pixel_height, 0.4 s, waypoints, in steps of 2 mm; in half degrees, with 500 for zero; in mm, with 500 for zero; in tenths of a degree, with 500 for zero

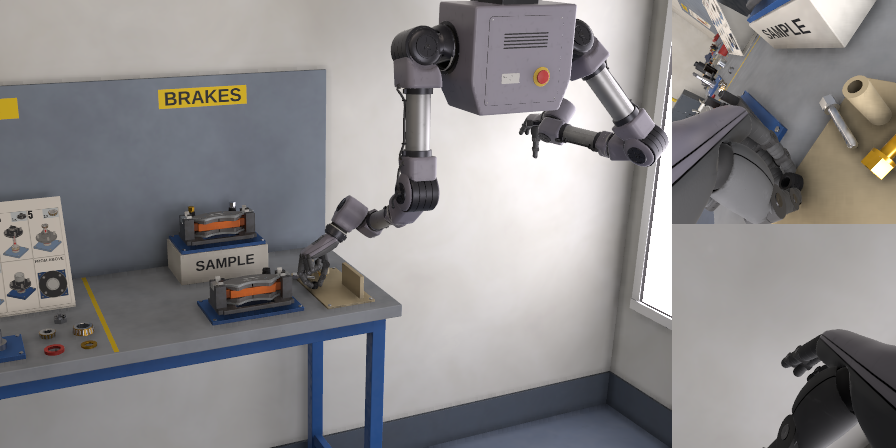R 620 605 2725, -6 90 43, -14 -43 89, 96, tips 15 -12 123, 26 105 124, 5 106 125, -16 106 122, -40 102 103. L -51 907 2272, 4 97 -22, 99 0 16, 12, tips 15 -33 124, 22 -61 125, 5 -58 125, -12 -41 58, -27 -39 53. Base. Camera 1783, 0 31 95, 100 -1 0

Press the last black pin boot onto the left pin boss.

R529142589t500500500 L302261471502504500489t499490497i500504499m500505498r500499498l500500499 B500500500
